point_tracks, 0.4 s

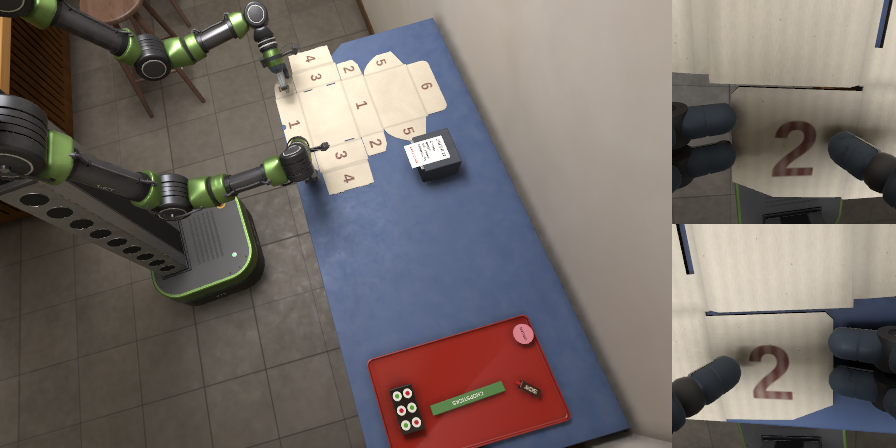R -84 -187 1286, 17 15 97, 29 94 -20, 46, tips 0 -32 129, 12 31 131, -12 31 130. L -170 -476 1405, 25 45 86, 22 83 -51, 48, tips 0 32 130, 12 -33 131, -12 -33 131. Base. Camera 1137, -9 -34 -93
0: (298.7, 151.3, 1.169)
1: (305.5, 154.3, 1.293)
2: (311.3, 173.2, 1.280)
3: (0.000, -0.032, 0.129)
4: (0.012, 0.031, 0.131)
5: (-0.012, 0.031, 0.130)
10: (272.1, 56.6, 1.302)
11: (287.1, 91.2, 1.388)
12: (283.9, 78.1, 1.422)
13: (0.000, 0.032, 0.130)
14: (0.012, -0.033, 0.131)
15: (-0.012, -0.033, 0.131)
base: (0.000, 0.000, 0.000)

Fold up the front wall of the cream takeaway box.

0: (265.9, 165.7, 1.167)
1: (275.5, 167.3, 1.290)
2: (280.9, 186.1, 1.278)
4: (0.012, 0.029, 0.131)
5: (-0.012, 0.029, 0.133)
10: (242.9, 68.8, 1.296)
11: (259.3, 101.3, 1.385)
12: (257.4, 91.0, 1.412)
14: (0.012, -0.027, 0.130)
15: (-0.012, -0.027, 0.130)
